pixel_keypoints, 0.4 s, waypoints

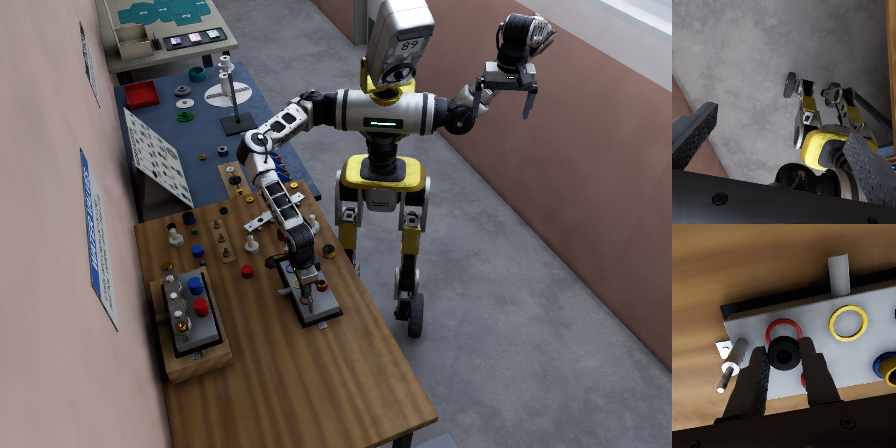R -86 185 1469, 2 71 70, -39 -64 66, 27. L 408 -278 1297, 3 72 70, -99 -8 11, 110. Base. Camera 2097, -3 -72 -70

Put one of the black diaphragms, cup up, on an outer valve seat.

R467565514472614516467599512 B500500500
